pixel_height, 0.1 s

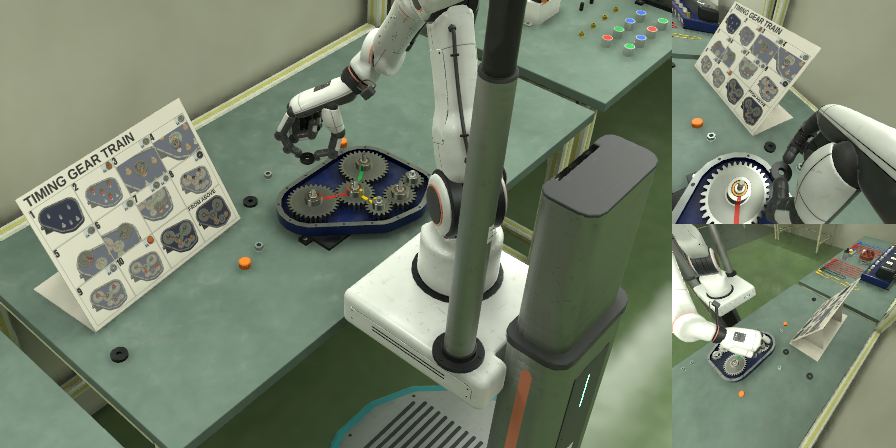R -64 1205 1551, -11 96 -24, -99 -8 15, 13, tips 24 42 155, 25 89 157, 9 64 89, -15 61 80, -32 59 72. Base. Camera 1322, 0 67 74, 100 0 0

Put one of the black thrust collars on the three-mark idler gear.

R332163111496504500487t501510496i502491496m500500500r501500500l501500500 B500500500
